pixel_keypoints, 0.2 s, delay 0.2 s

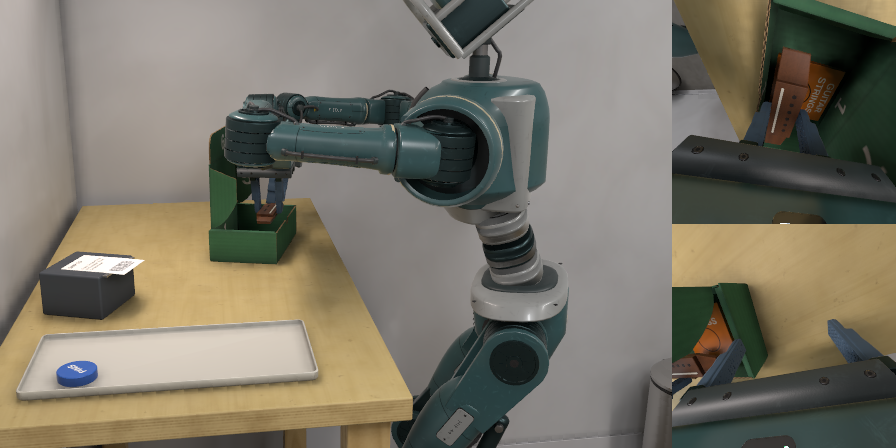R -137 -61 1833, -17 98 11, 11 -9 99, 110. L -139 -37 1661, 3 90 44, -99 -3 13, 34. Base. Camera 512, 0 -96 -27

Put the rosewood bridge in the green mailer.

R448385500434465501445459501 L424432511418511511439512511 B500500500
